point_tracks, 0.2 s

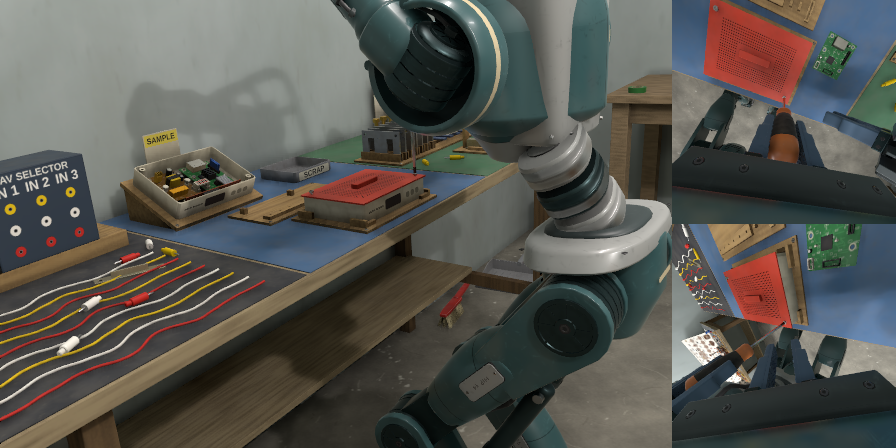R 188 -224 1357, -22 91 -35, 52 42 75, 21. L 143 -249 1264, 8 95 31, 50 -31 81, 29. Base. Camera 376, -8 -95 -31
0: (433.9, 68.8, 1.400)
1: (420.5, 110.7, 1.342)
2: (428.6, 121.3, 1.373)
10: (405.1, 31.7, 1.227)
11: (413.3, 93.7, 1.283)
12: (403.1, 97.4, 1.244)
base: (0.000, 0.000, 0.000)

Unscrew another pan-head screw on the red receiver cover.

0: (433.8, 68.8, 1.400)
1: (420.3, 110.6, 1.342)
2: (428.5, 121.3, 1.373)
10: (405.4, 33.3, 1.227)
11: (408.1, 96.6, 1.273)
12: (409.1, 97.8, 1.254)
